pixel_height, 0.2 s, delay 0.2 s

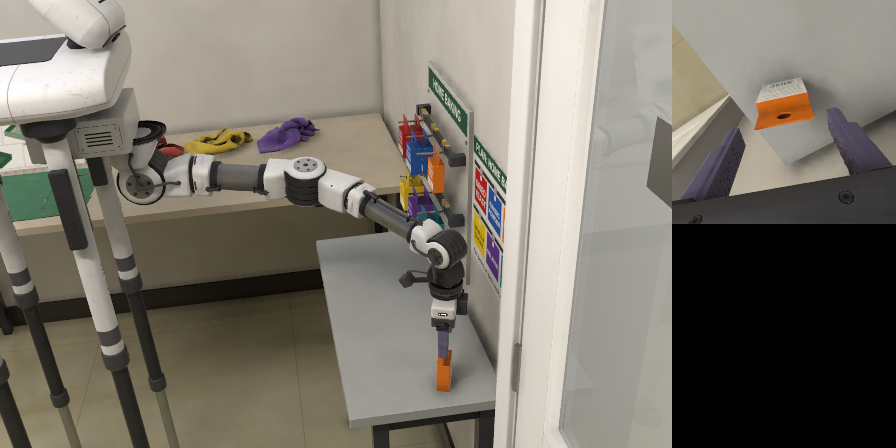R 165 971 1225, 0 100 1, 22 -1 98, 74. Base. Camera 1093, -3 48 87, 100 7 0

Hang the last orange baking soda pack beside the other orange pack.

R444344107499501500501
